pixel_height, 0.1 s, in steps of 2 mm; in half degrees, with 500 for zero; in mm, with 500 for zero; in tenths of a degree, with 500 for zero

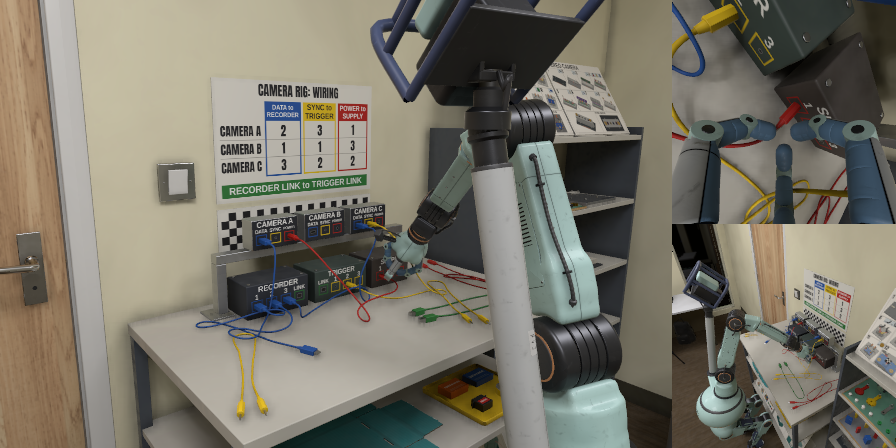R 150 394 1309, -35 78 52, 50 -31 81, 18, tips 0 -18 133, 14 8 132, -15 9 132. Base. Camera 1296, 0 20 98, 100 0 0

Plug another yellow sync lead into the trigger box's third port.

R392269454500500500501t500501500i500500500m500500500
